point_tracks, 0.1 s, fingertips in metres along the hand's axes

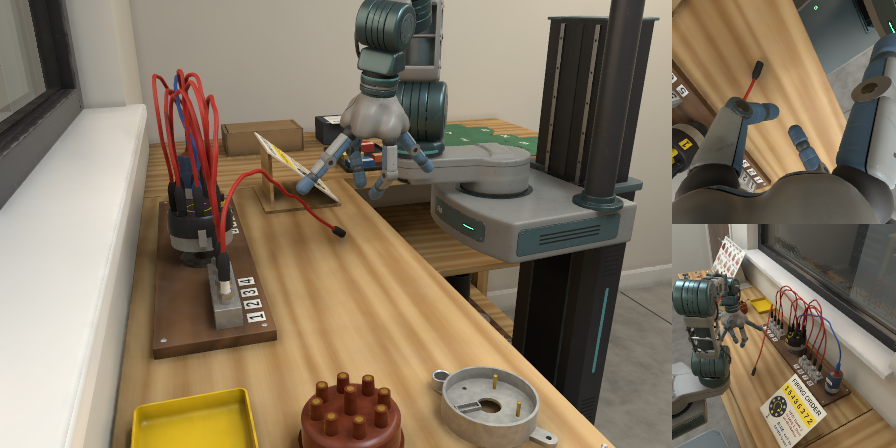R 55 -68 978, -7 87 48, 49 45 -75, 25, tips 0 -22 158, 124 0 139, 0 22 157, -124 0 138. Base. Camera 1283, -2 -93 -36
0: (374.6, 115.4, 0.920)
1: (360.3, 178.0, 0.994)
2: (374.2, 188.7, 0.961)
3 thumb: (0.000, -0.022, 0.158)
4 index: (0.124, 0.000, 0.139)
5 middle: (0.000, 0.022, 0.157)
6 ring: (-0.124, 0.000, 0.138)
base: (0.000, 0.000, 0.000)

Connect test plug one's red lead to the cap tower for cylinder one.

0: (358.5, 112.6, 0.970)
1: (350.4, 174.2, 1.042)
2: (367.7, 181.5, 1.012)
3 thumb: (0.000, -0.022, 0.157)
